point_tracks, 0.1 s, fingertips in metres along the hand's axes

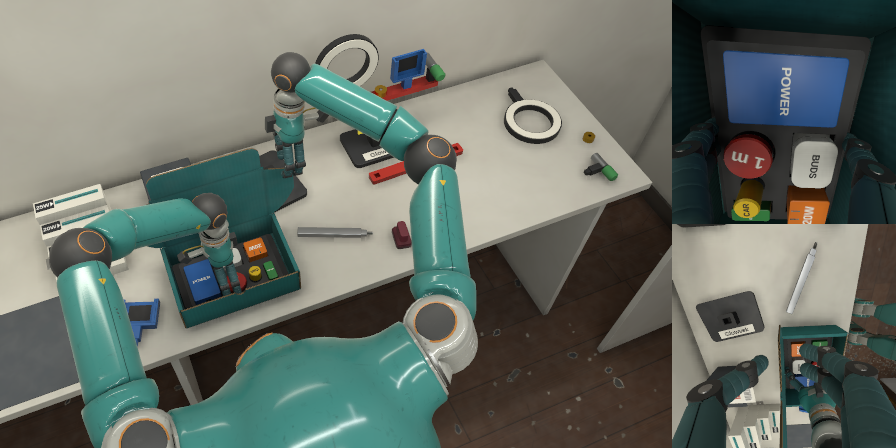R -105 -130 1408, -10 62 78, 38 74 -55, 34, tips 0 -26 146, 12 25 147, -12 25 147. L -249 111 1501, -1 58 81, -39 -75 53, 126, tips 0 71 147, 12 -74 146, -12 -74 146. Base. Camera 1307, 0 -59 -81
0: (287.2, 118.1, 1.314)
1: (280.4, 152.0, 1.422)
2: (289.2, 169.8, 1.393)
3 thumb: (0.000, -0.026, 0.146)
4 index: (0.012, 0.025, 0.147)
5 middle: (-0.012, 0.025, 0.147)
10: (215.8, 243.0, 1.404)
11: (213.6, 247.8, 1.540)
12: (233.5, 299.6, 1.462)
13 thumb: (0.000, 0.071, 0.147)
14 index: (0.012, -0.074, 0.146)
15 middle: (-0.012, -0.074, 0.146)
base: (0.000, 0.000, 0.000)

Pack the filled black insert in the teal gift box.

0: (287.2, 118.0, 1.313)
1: (280.4, 151.9, 1.421)
2: (289.2, 169.7, 1.392)
10: (216.0, 244.1, 1.407)
11: (214.7, 251.0, 1.540)
12: (232.8, 298.1, 1.469)
13 thumb: (0.000, 0.040, 0.152)
14 index: (0.012, -0.051, 0.152)
15 middle: (-0.012, -0.051, 0.152)
